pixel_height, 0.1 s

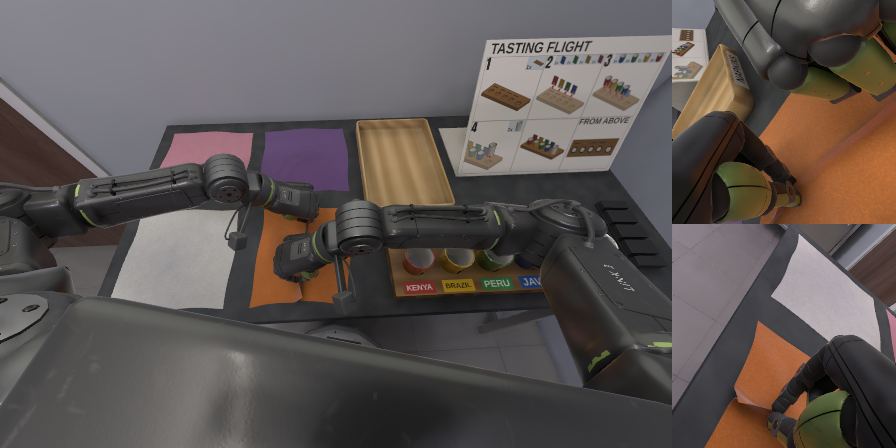R -75 514 166, -2 100 0, -100 -2 2, 0, tips 15 41 122, 16 54 124, 7 45 63, -10 43 56, -22 42 51. L -71 523 313, 4 96 26, -100 3 2, 0, tips 15 -42 126, 16 -55 126, 7 -45 66, -10 -40 58, -21 -39 53. Base. Head 10 60. Camera 539, 0 87 50, 100 0 0

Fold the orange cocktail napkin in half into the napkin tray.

R298277025t505533482i507468480m500500500r500500500l501499500 L304219017500500500500t506454474i509542473m500500498r500499499l500499499 B500500500 E500500
